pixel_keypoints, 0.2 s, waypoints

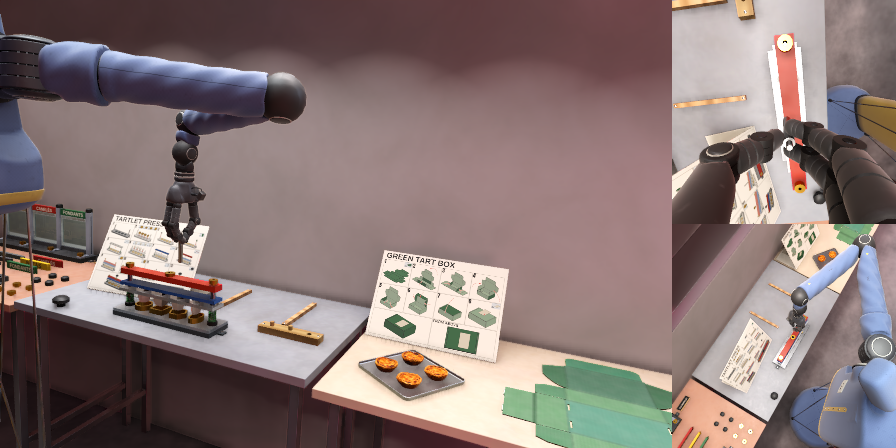R -486 39 1538, -9 98 19, -53 11 -84, 0, tips 0 -11 177, 15 10 178, -15 10 179. Base. Camera 1419, 7 -98 -17

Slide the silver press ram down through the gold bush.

R335461506336516505331518505t500504499i500497499m500496499 B500500500
